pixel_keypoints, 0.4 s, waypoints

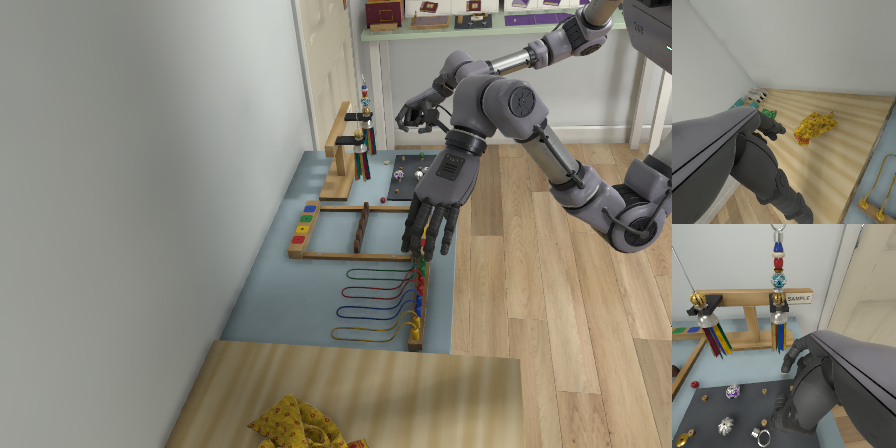R 221 -256 1747, -14 98 12, -81 -18 56, 15, tips 16 25 108, 23 68 109, 5 44 74, -11 40 66, -27 38 59. L 155 10 1002, 2 82 57, 62 -46 64, 96, tips 15 12 123, 26 -105 124, 5 -106 125, -16 -106 122, -40 -102 103. Base. Camera 934, -11 -81 -58

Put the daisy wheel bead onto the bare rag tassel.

R614313563619371552606372551t500500500i500499500m500500500r500500500l500500500 L598413500611484500574534500 B500500500
